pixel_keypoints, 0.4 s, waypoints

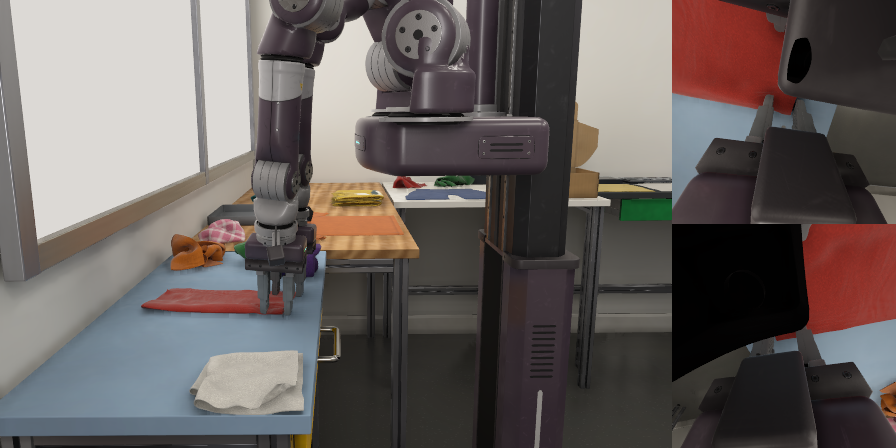R -91 121 1067, -4 99 17, -99 -6 9, 34. L -102 139 970, -3 93 36, 100 6 -7, 30. Base. Camera 1136, -1 -98 -19

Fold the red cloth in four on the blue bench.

R452503501463597501438594501 L440524501452621501427618501 B500500500
